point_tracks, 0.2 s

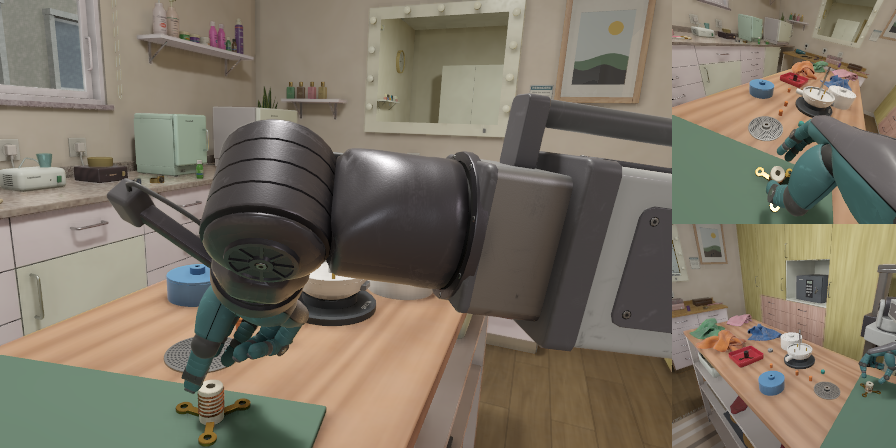R -114 126 416, -45 84 29, 22 -21 95, 36, tips 15 22 122, 23 73 123, 7 73 123, -8 32 79, -18 32 70. Base. Camera 284, 3 -98 -22
0: (263.9, 252.7, 0.382)
1: (194.0, 377.9, 0.389)
2: (224.0, 347.0, 0.443)
3: (0.015, 0.022, 0.122)
4: (0.023, 0.073, 0.123)
5: (0.007, 0.073, 0.123)
6: (-0.008, 0.032, 0.079)
7: (-0.018, 0.032, 0.070)
base: (0.000, 0.000, 0.000)

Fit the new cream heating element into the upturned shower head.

0: (264.4, 263.8, 0.386)
1: (195.3, 387.3, 0.394)
2: (225.0, 355.4, 0.448)
3: (0.015, 0.021, 0.122)
5: (0.007, 0.072, 0.123)
6: (-0.008, 0.032, 0.078)
